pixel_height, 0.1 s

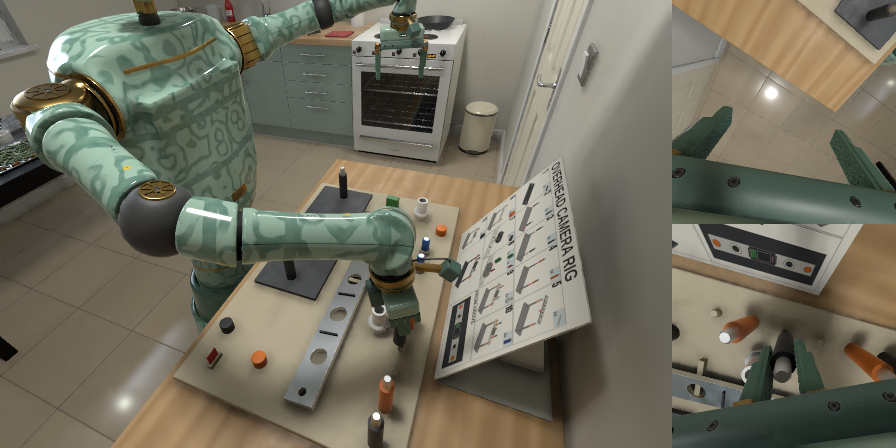R 88 526 352, 17 99 1, 11 0 -99, 23. L 165 310 1025, 1 100 7, -100 1 4, 110. Base. Camera 632, -3 64 77, 100 5 0

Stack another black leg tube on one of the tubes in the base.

R384305144500510501489 L398073323 B500500500
